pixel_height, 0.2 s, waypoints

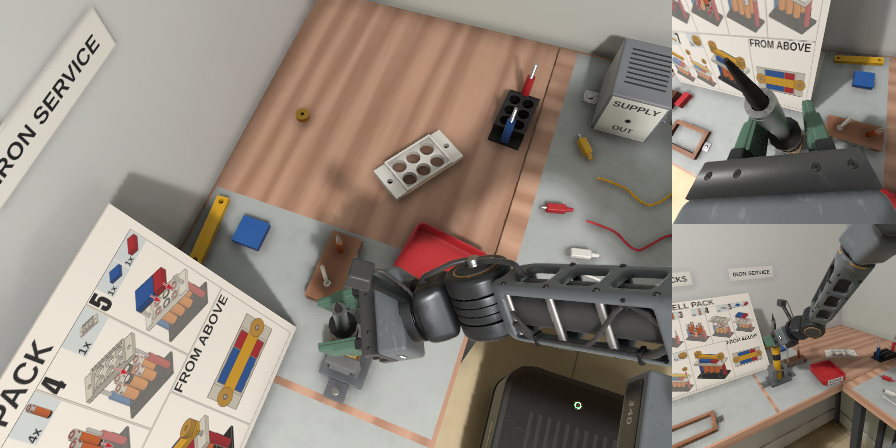R -54 654 162, -88 47 -3, -3 0 100, 43. Camera 828, -7 91 41, 100 8 0

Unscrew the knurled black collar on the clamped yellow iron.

R333324174500518500481
